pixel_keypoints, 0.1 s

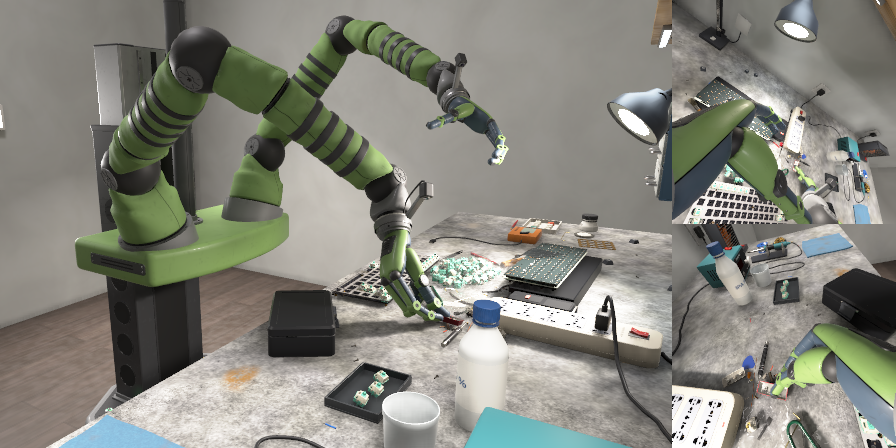R 167 147 842, 60 80 -4, -62 43 -66, 0, tips 17 31 146, 16 46 143, 6 35 76. L 250 -165 1020, -43 58 -69, -87 -48 14, 118, tips 15 27 141, 23 -110 144, 6 -110 144. Camera 345, 1 -97 -22

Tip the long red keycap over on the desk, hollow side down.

R556542498603626499597636499t498508500i500496498m500500496 L639335500
